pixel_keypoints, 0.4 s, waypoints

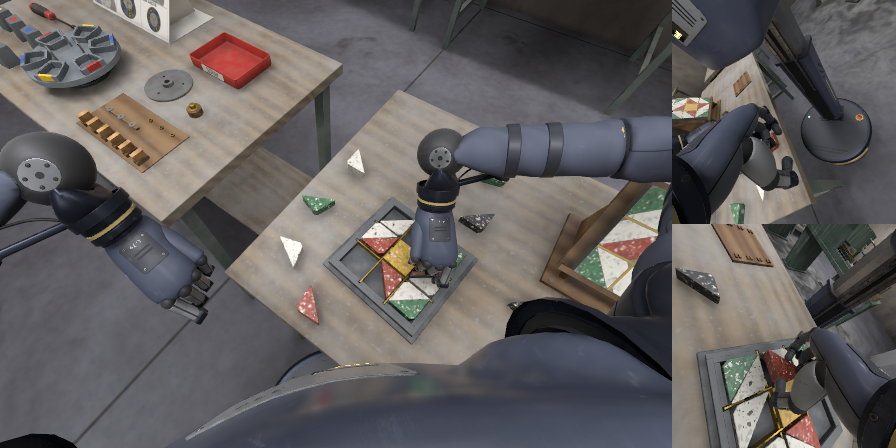R 180 77 596, 0 48 88, 3 88 -48, 18, tips 18 24 107, 18 69 108, 6 45 63, -10 42 56, -22 42 51. L -215 106 448, 0 48 88, -79 -54 30, 22, tips 16 -21 106, 17 -73 107, 6 -44 74, -10 -40 66, -21 -39 59. Base. Camera 611, 0 -48 -88

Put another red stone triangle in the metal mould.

R607521513590553504592569516t501512495i502488495m500500500r500500500l501499501 L306564502343597500359621503t500500500i500500500m500500500r500500500l500500500 B500500501
